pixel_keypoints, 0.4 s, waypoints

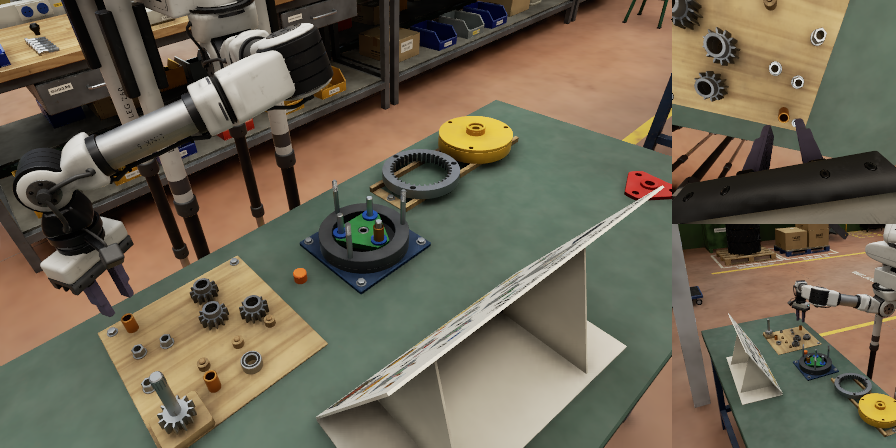R -345 117 720, 9 77 63, -39 60 -69, 31. Base. Camera 591, -8 -77 -63

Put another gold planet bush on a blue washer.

R262561547303622541280657543 B500500500
